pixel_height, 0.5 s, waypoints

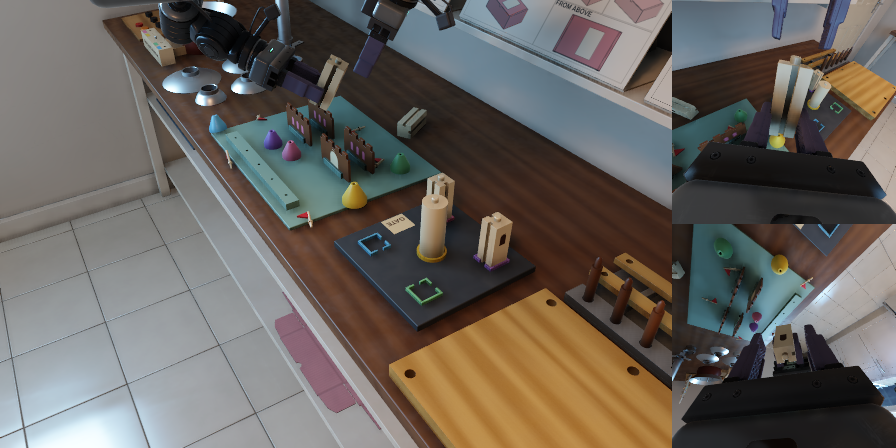R 38 435 1024, -40 91 11, -27 0 -96, 56. L -52 499 1056, 88 42 -24, -26 0 -96, 35. Base. Camera 748, -2 61 79, 100 4 0

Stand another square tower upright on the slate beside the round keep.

R367060313500501500500 L339098233500500500494 B500500500
